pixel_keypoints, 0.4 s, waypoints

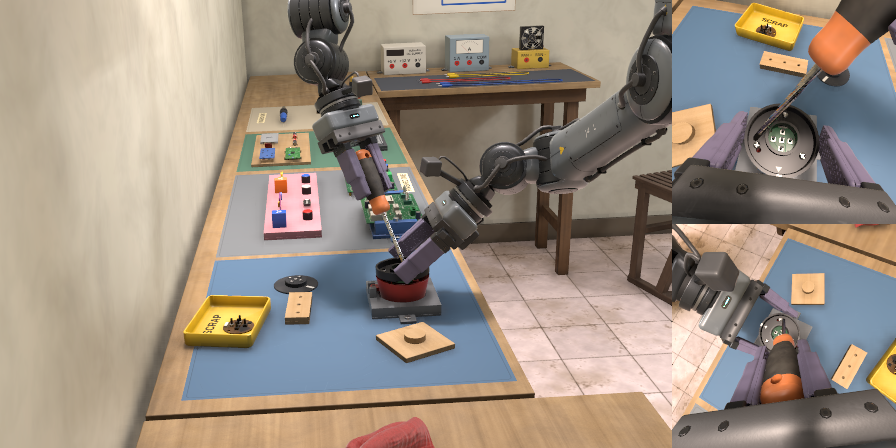R 55 -56 1244, 37 92 -11, -77 24 -59, 33. L 102 57 1252, -72 67 18, -3 -29 96, 82. Base. Camera 544, -4 -94 -33

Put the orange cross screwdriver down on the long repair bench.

R509336502546438500528446506 L624475500562538498569570502 B500500500
